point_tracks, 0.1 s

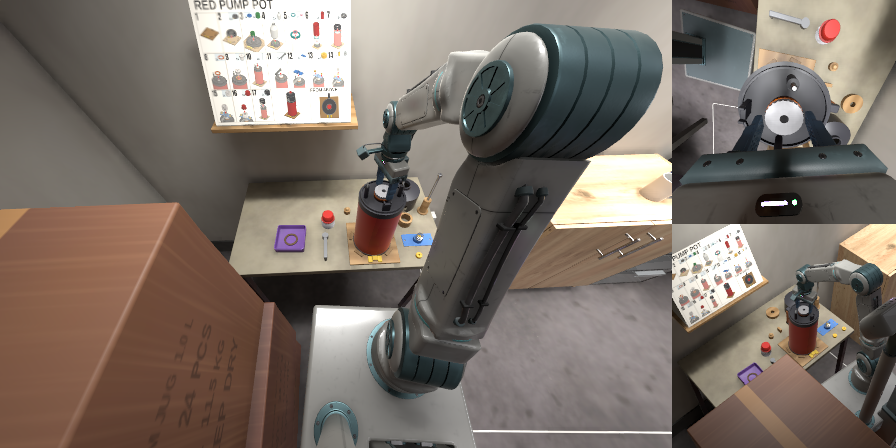R 150 -110 693, -1 59 81, -32 -77 56, 60. Base. Head 2 54. Camera 1512, 0 -58 -81
0: (391.6, 154.9, 0.596)
1: (389.4, 196.4, 0.670)
2: (378.0, 178.9, 0.715)
base: (0.000, 0.000, 0.000)
head: (0.038, 0.948)

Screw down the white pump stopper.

0: (391.1, 156.7, 0.600)
1: (394.2, 194.7, 0.682)
2: (372.7, 182.6, 0.712)
